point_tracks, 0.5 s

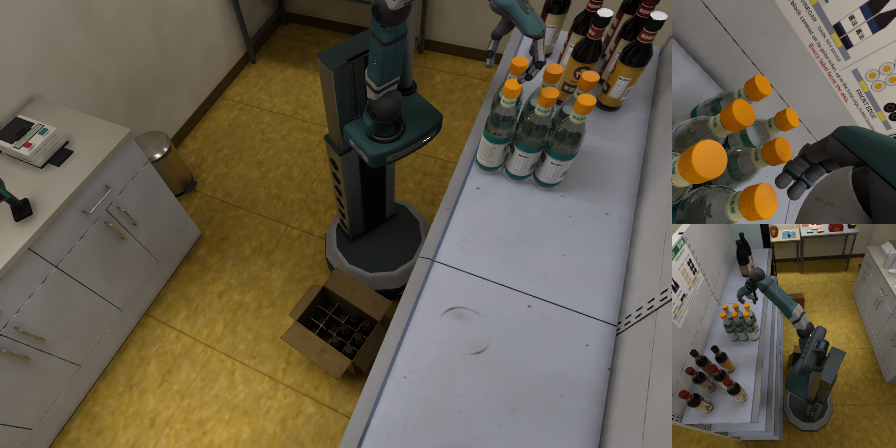R 337 -306 827, -8 67 74, 79 49 -36, 54, tips 15 12 124, 21 81 125, 4 82 125. Base. Camera 2104, -10 -52 -85
0: (532.8, 2.3, 0.739)
1: (489.2, 60.2, 0.841)
2: (524.8, 73.9, 0.814)
3: (0.015, 0.012, 0.124)
4: (0.021, 0.081, 0.125)
5: (0.004, 0.082, 0.125)
base: (0.000, 0.000, 0.000)

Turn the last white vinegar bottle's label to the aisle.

0: (533.8, -0.7, 0.736)
1: (489.5, 57.7, 0.837)
2: (525.3, 71.4, 0.811)
3: (0.016, 0.011, 0.125)
4: (0.021, 0.082, 0.126)
